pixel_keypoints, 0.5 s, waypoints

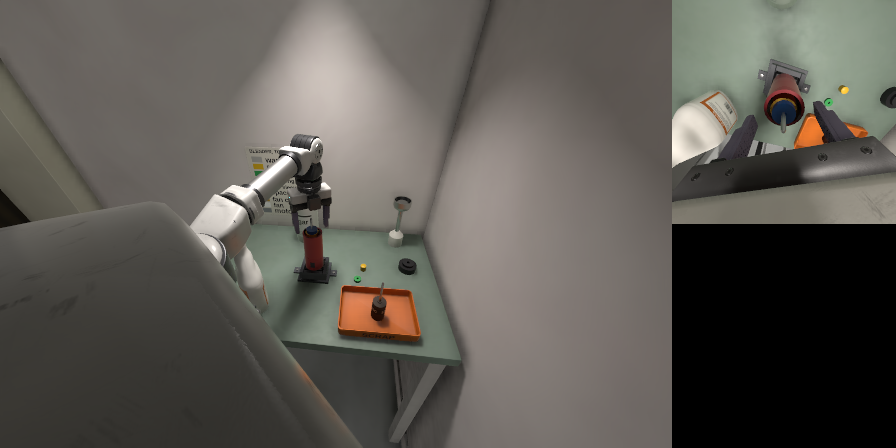R -72 4 667, -1 82 57, 91 -23 34, 79. Base. Head 46 35. Camera 1480, 0 -82 -57

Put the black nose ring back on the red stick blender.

R492416451478484446507470467
